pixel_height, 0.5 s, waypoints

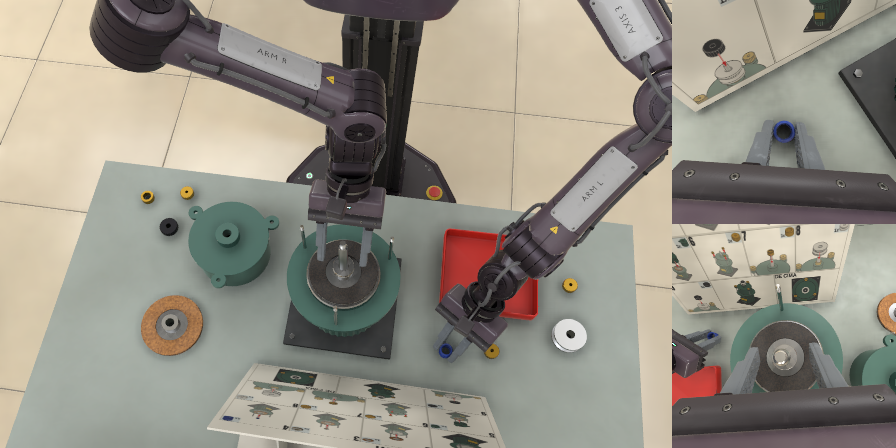R -6 947 392, -8 87 -49, -99 0 15, 56. L 182 1161 294, -34 87 -36, -72 0 69, 24. Base. Camera 1178, -2 90 43, 100 2 0

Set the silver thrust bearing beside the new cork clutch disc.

R342262191499500500466 L446348016500500500515 B500500500
